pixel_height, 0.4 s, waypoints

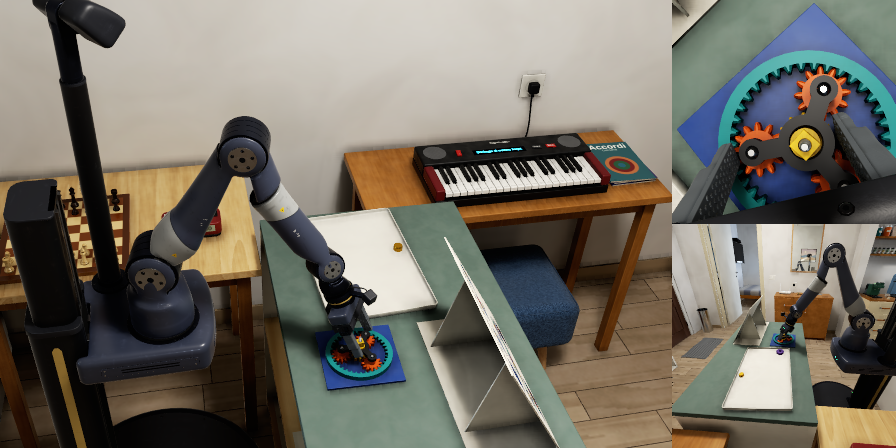R 97 1330 1309, 40 91 -11, -27 0 -96, 78. Base. Camera 1378, 2 61 80, 100 -3 0

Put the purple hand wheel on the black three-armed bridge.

R362331069 B500500500
